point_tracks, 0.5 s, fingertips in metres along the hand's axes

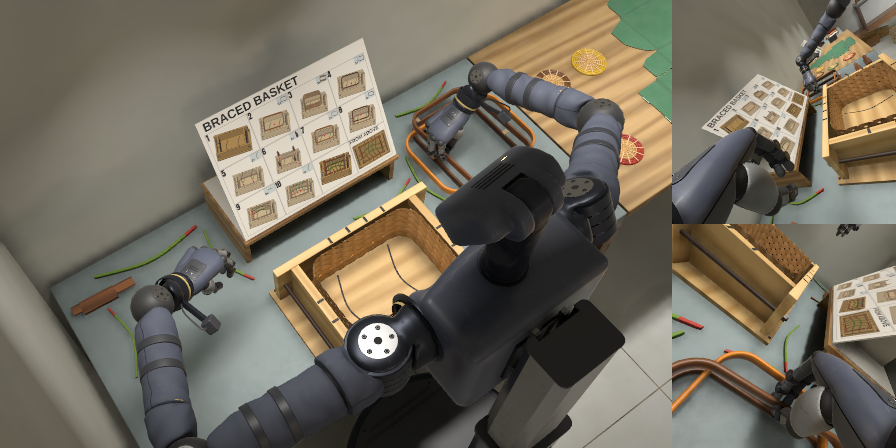R 265 -175 1960, 0 52 86, -81 50 -30, 0, tips 15 36 124, 24 51 125, 5 52 124, -10 40 63, -21 39 56. L -224 106 1555, 15 26 95, -46 87 -17, 14, tips 15 -32 125, 24 -61 125, 6 -61 125, -10 -40 66, -22 -39 60. Base. Camera 2410, 0 -52 -86
0: (448.4, 122.0, 1.857)
1: (445.5, 150.4, 1.963)
2: (439.3, 154.3, 1.957)
3 thumb: (0.015, 0.036, 0.124)
4 index: (0.024, 0.051, 0.125)
5 middle: (0.005, 0.052, 0.124)
6 ring: (-0.010, 0.040, 0.063)
7 little: (-0.021, 0.039, 0.056)
10: (202.1, 264.4, 1.441)
11: (216.6, 284.9, 1.552)
12: (225.1, 269.6, 1.558)
13 thumb: (0.015, -0.032, 0.125)
14 index: (0.024, -0.061, 0.125)
15 middle: (0.006, -0.061, 0.125)
16 ring: (-0.010, -0.040, 0.066)
17 little: (-0.022, -0.039, 0.060)
base: (0.000, 0.000, 0.000)

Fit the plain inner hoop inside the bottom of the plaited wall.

0: (451.2, 107.7, 1.813)
1: (448.1, 137.5, 1.919)
2: (441.7, 141.4, 1.912)
3 thumb: (0.019, 0.067, 0.109)
4 index: (0.019, 0.034, 0.117)
5 middle: (0.005, 0.038, 0.116)
6 ring: (-0.010, 0.041, 0.058)
7 little: (-0.021, 0.040, 0.052)
10: (202.1, 264.4, 1.441)
11: (216.5, 285.0, 1.552)
12: (225.1, 269.6, 1.558)
14 index: (0.024, -0.062, 0.125)
17 little: (-0.021, -0.039, 0.060)
